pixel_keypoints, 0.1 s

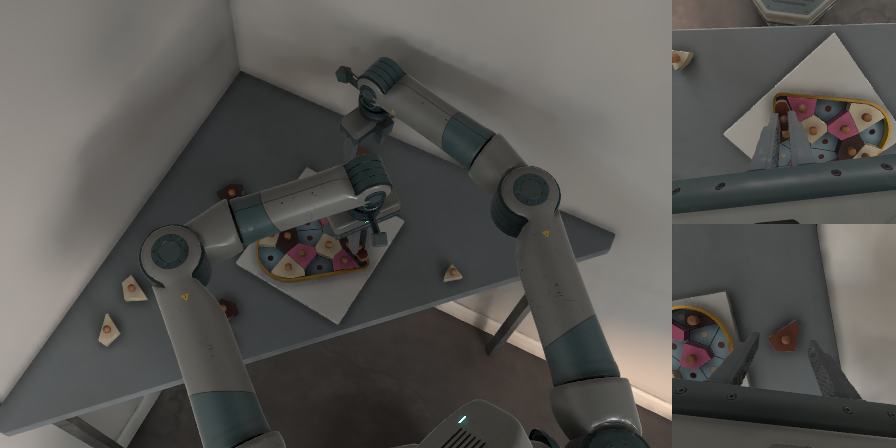R 60 -163 1548, -9 37 92, 76 -57 31, 74. L 46 40 1431, -2 44 90, -91 37 -20, 13. Base. Camera 1374, 2 -44 -90

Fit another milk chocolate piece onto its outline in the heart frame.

R534348510517399513536379505 L524493509515536509527529508 B500500500
